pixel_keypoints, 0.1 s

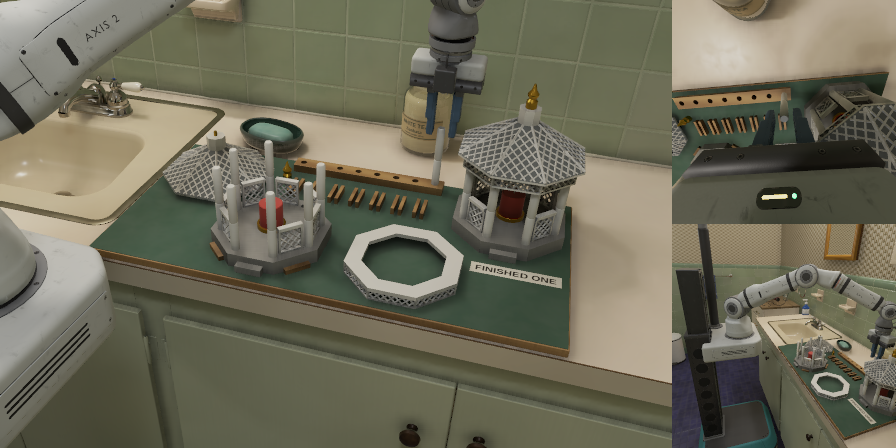R 172 -158 1091, -2 83 56, 96 18 -23, 25. Base. Camera 1413, 2 -83 -56

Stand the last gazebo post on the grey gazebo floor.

R611260506596363503609366508 B500500500
